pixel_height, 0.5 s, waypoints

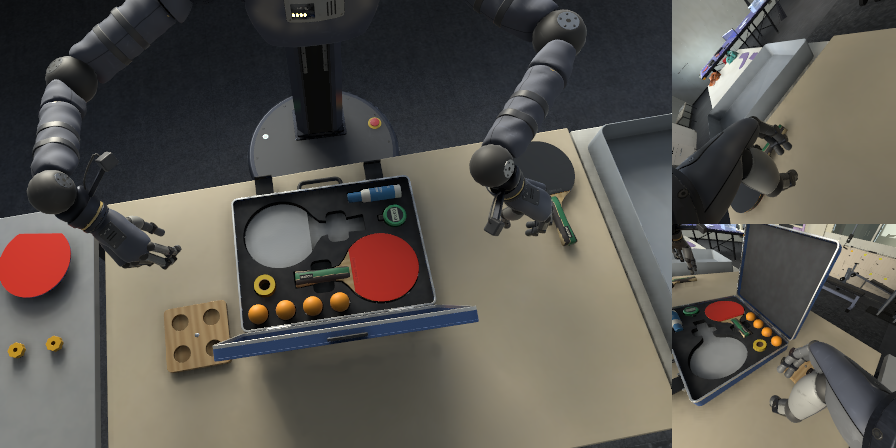R -346 985 378, 34 90 26, 61 0 -80, 35, tips 15 22 124, 24 71 125, 6 72 125, -10 41 66, -22 39 60. L 348 1035 427, -1 100 2, -98 -1 18, 30, tips 15 -24 124, 24 -69 126, 7 -69 126, -10 -40 66, -21 -39 59. Base. Camera 1138, -2 92 39, 100 2 0

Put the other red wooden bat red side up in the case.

R165241153500500500501t500500500i500500500m500500500r500500500l501500499 L577220088499457499501t500500500i499500500m500500500r500500499l500500499 B500500500
